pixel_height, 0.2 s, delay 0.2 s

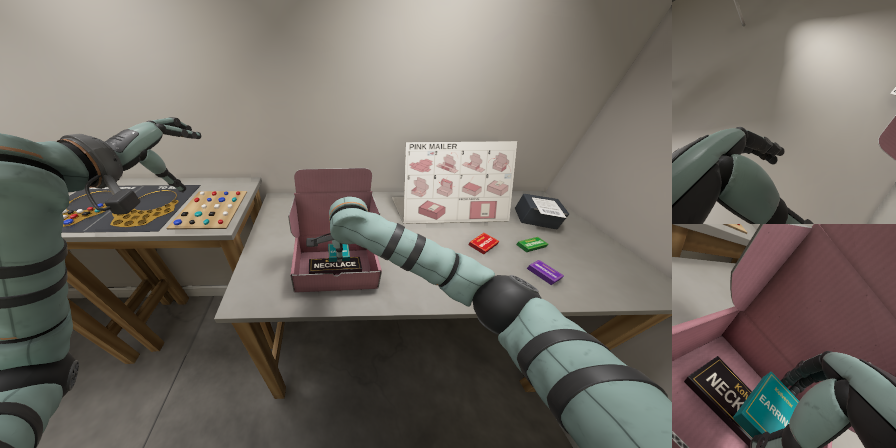R 9 440 434, 1 100 -1, -7 1 100, 50, tips 13 9 105, 18 71 106, 3 71 105. L -265 162 383, 18 71 68, -18 71 -68, 81, tips 13 10 103, 18 -89 104, 3 -89 105. Base. Camera 544, 0 62 78, 100 0 0

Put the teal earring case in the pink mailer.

R316256052501501501485t501521497i500486499m500492499 L185159382500500500500t500499500i501499500m500500500 B500500500
